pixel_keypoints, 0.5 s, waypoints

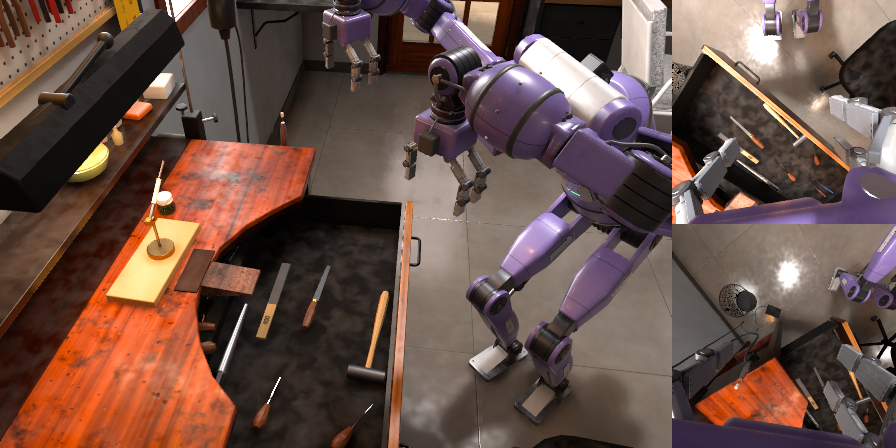R 26 -371 1395, 0 76 65, 60 52 -61, 128. L 197 -64 1070, 0 76 65, 71 45 -53, 123. Camera 1668, 0 -76 -65

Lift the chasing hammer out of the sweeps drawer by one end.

R510210500 L587431498608512525554499472
